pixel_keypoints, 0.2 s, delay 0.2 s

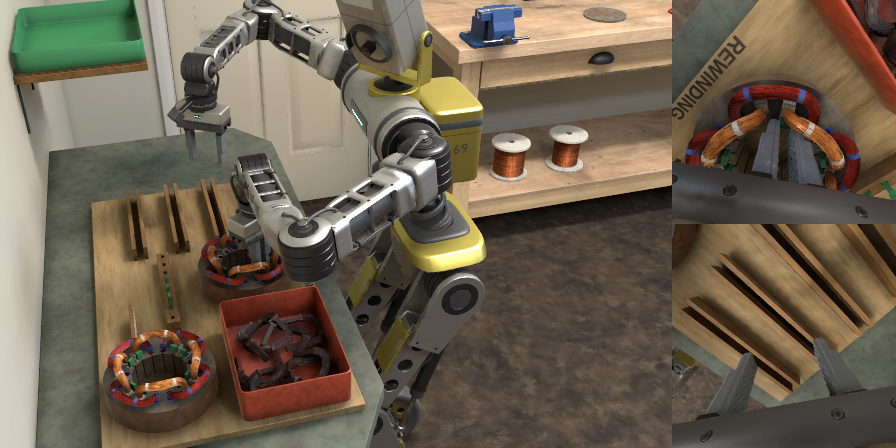R -289 -154 1817, 1 84 54, -95 -17 27, 60. L -151 76 1616, 1 84 54, -65 41 -63, 11. Base. Camera 1028, -1 -84 -54

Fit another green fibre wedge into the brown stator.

R366324500 L420480500417562498431549502 B500500500
